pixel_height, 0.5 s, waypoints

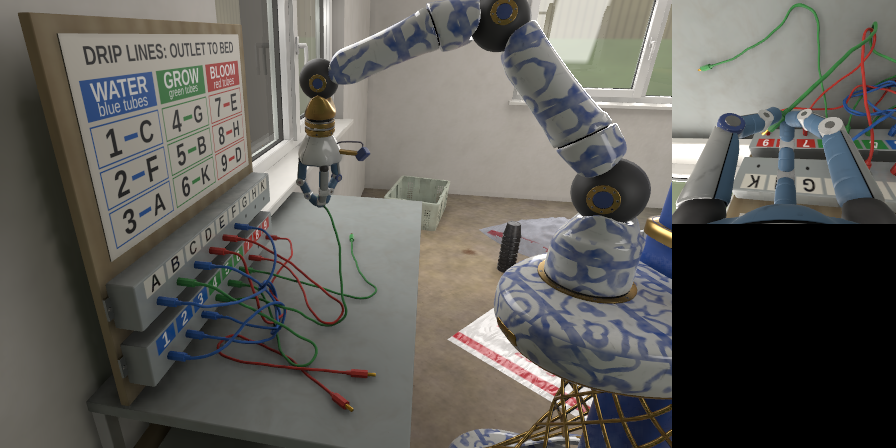R -32 326 870, 0 99 11, -73 7 -68, 4, tips 0 -12 145, 5 7 145, -6 8 144. Base. Camera 529, 0 40 92, 100 0 0

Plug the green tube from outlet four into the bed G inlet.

R288203196496417505505t500518490i480484483m519485484 B500500500
